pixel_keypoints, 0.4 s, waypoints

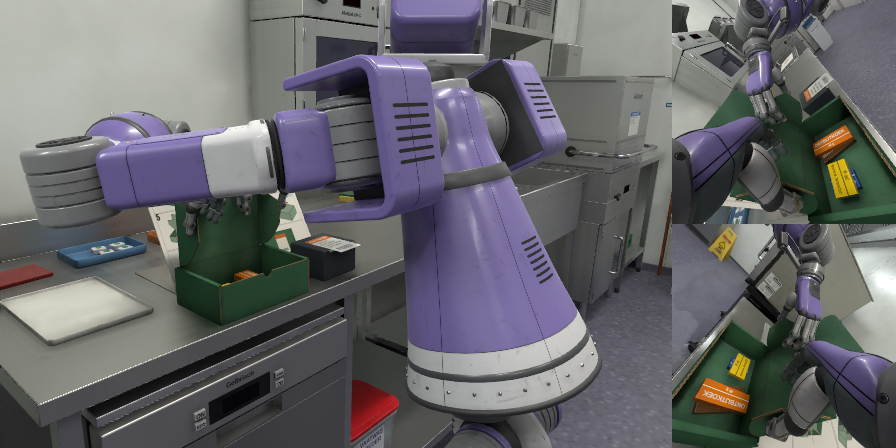R -163 -31 1160, -26 88 39, -83 0 -55, 59, tips 15 9 125, 21 81 125, 4 83 125, -12 78 121. L -265 -2 1049, -20 86 46, -42 35 -84, 59, tips 16 -9 125, 21 -83 125, 4 -83 125, -13 -85 122. Base. Camera 1344, 1 -97 -26

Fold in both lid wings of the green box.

R450383528448458523424459514t500502500i500502500m500501500r500505500 L348399463334493477366476463t502497500i500501500m500500500r500501500 B500500500
